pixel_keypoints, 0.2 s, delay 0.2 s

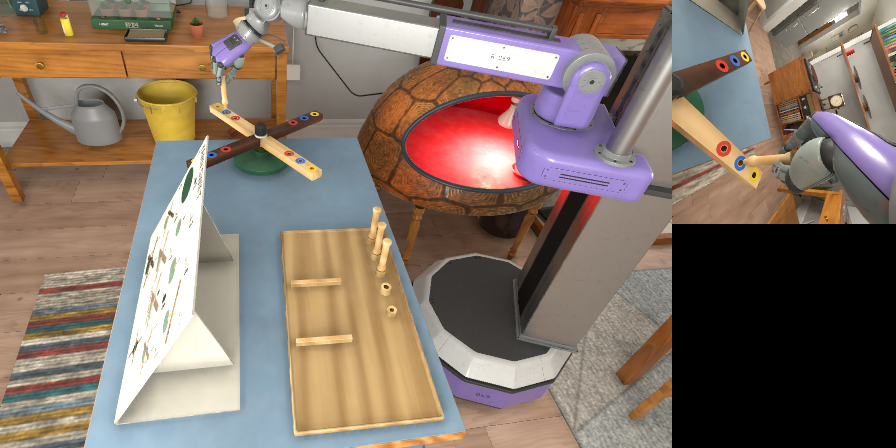R -306 -392 1224, -34 48 81, -74 40 -54, 0, tips 15 39 122, 16 63 122, 7 32 70, -8 28 65, -17 31 57. Camera 730, 8 -74 -67

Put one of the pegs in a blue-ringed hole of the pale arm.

R396235503393285504385288501t501512495i502490497m500500500r500500499l501500501
